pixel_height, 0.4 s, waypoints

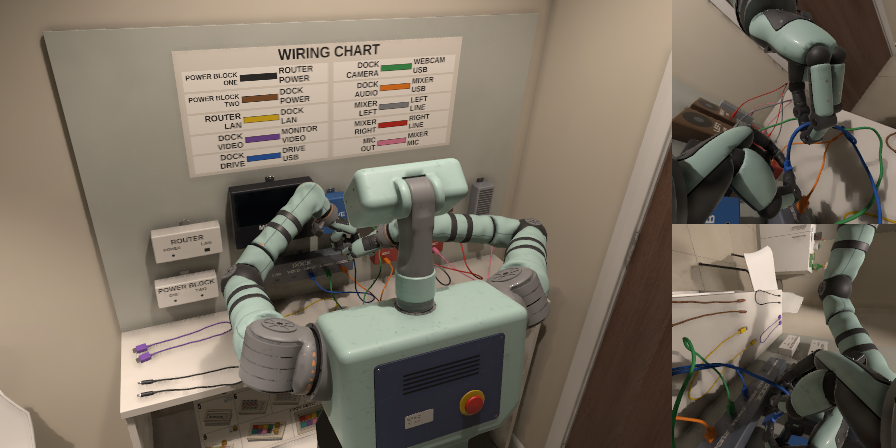R 53 690 1085, -25 70 67, -94 0 -35, 2, tips 12 35 104, 18 49 106, 4 50 105. L 32 709 1141, -2 99 10, -96 1 -28, 2, tips 15 -28 91, 15 -48 92, 6 -36 54. Base. Camera 921, 0 48 88, 100 -1 0

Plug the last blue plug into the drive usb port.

R354255232500500500529t501482500i500512500m500511500 L343244223524498506499t503479486i504519485m500499499 B500500500
